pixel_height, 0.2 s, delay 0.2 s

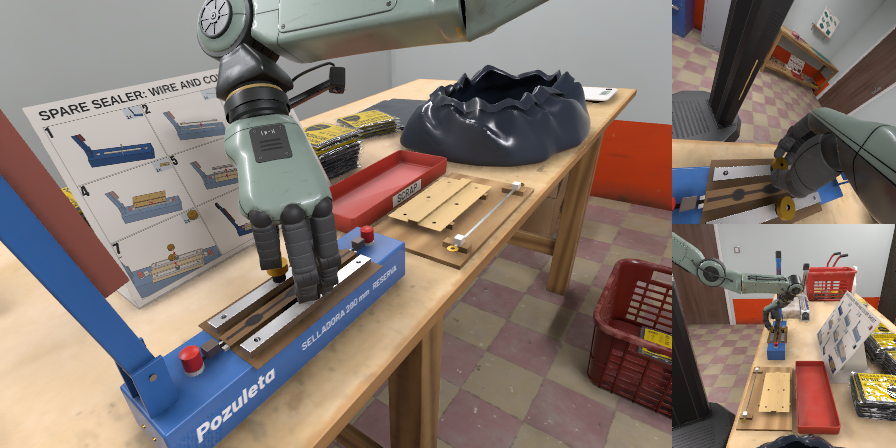R -50 251 357, 0 100 0, 26 0 -96, 18, tips 21 37 149, 31 73 150, 8 75 150, -14 51 67. Base. Camera 352, -4 48 88, 100 9 0

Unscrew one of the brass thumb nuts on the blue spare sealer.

R308273101500566500504t500497499i500503500m500504500r500500500 B500500500
